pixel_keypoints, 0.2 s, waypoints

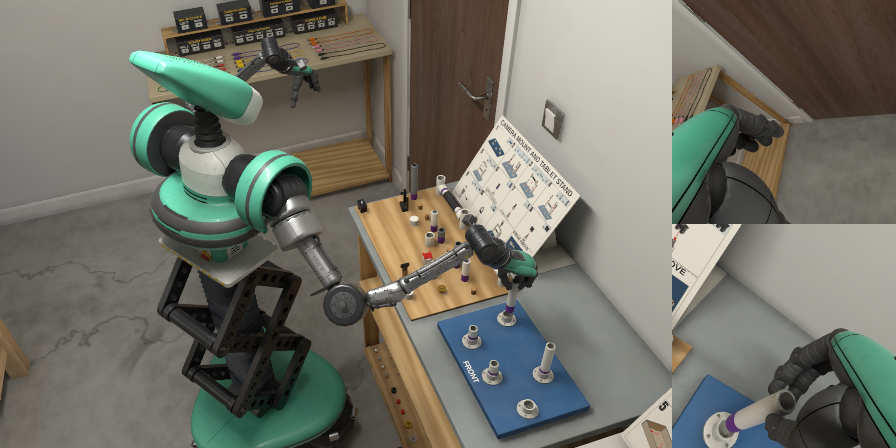R 436 147 1500, 11 74 67, 96 -26 13, 12, tips 14 34 123, 24 62 125, 6 60 124, -10 43 56, -22 42 51. L -98 -410 1964, 7 75 66, -63 55 -55, 96, tips 15 12 123, 21 -106 124, 4 -106 125, -13 -107 122, -28 -104 102. Base. Camera 1298, -7 -75 -66

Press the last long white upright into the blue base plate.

R678538503671592503678588502t502518494i498487496m500493497r500500500l501499501 L465257500457320500480297500 B500500500
